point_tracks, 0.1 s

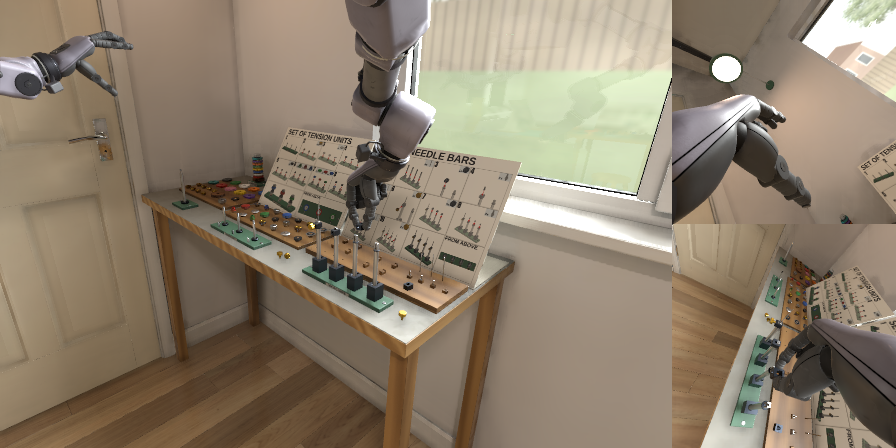R 52 -5 762, -1 96 29, -49 -25 83, 2, tips 14 35 124, 21 58 125, 5 45 63, -12 43 56, -28 41 51. L -530 -380 940, 48 7 88, -33 94 10, 96, tips 15 12 123, 26 -105 124, 5 -106 125, -16 -106 122, -40 -102 103. Base. Camera 434, 1 -94 -35
0: (363.2, 159.8, 0.728)
1: (364.5, 222.0, 0.753)
2: (358.4, 219.2, 0.771)
3: (0.014, 0.035, 0.124)
4: (0.021, 0.058, 0.125)
5: (0.005, 0.045, 0.063)
6: (-0.012, 0.043, 0.056)
7: (-0.028, 0.041, 0.051)
10: (64.4, 44.3, 0.835)
11: (111.8, 90.8, 0.946)
12: (124.6, 44.3, 0.934)
13: (0.015, 0.012, 0.123)
14: (0.026, -0.105, 0.124)
15: (0.005, -0.106, 0.125)
16: (-0.016, -0.106, 0.122)
17: (-0.040, -0.102, 0.103)
base: (0.000, 0.000, 0.000)

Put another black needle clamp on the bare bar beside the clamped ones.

0: (358.9, 164.7, 0.737)
1: (358.4, 224.7, 0.772)
2: (352.9, 221.4, 0.789)
3: (0.017, 0.043, 0.122)
4: (0.020, 0.049, 0.121)
10: (64.4, 44.1, 0.835)
11: (111.7, 90.8, 0.946)
12: (124.5, 44.3, 0.934)
